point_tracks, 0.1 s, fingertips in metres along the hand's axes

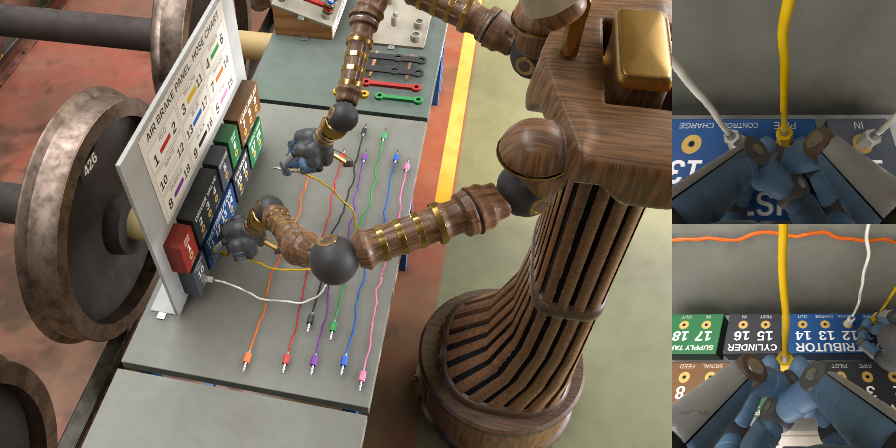R -128 -160 2062, -52 44 73, -74 19 -64, 0, tips 0 28 134, -29 2 101, 4 16 174, -15 -4 174. L -326 87 2076, -53 44 73, 42 88 -22, 0, tips 0 -27 136, -29 -1 100, 1 -24 176, -24 1 176. Base. Camera 1705, -4 -64 -77
0: (311.8, 147.8, 1.974)
1: (294.2, 168.5, 2.068)
2: (288.9, 169.5, 2.055)
3 thumb: (0.000, 0.028, 0.134)
4 index: (-0.029, 0.002, 0.101)
5 middle: (0.004, 0.016, 0.174)
6 ring: (-0.015, -0.004, 0.174)
10: (242.8, 235.0, 1.989)
11: (226.8, 255.3, 2.074)
12: (224.1, 249.3, 2.079)
13 thumb: (0.000, -0.027, 0.136)
14 index: (-0.029, -0.001, 0.100)
15 middle: (0.001, -0.024, 0.176)
16 ring: (-0.024, 0.001, 0.176)
base: (0.000, 0.000, 0.000)

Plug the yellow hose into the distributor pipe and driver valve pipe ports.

0: (311.8, 147.8, 1.974)
1: (294.3, 168.5, 2.068)
2: (289.0, 169.4, 2.055)
3 thumb: (0.000, 0.034, 0.122)
4 index: (-0.025, 0.000, 0.114)
5 middle: (-0.004, 0.004, 0.166)
6 ring: (-0.003, 0.005, 0.166)
10: (242.8, 235.1, 1.989)
11: (226.8, 255.3, 2.074)
12: (224.2, 249.3, 2.079)
13 thumb: (0.000, -0.034, 0.122)
14 index: (-0.025, 0.000, 0.113)
15 middle: (0.000, -0.025, 0.179)
16 ring: (-0.024, 0.000, 0.178)
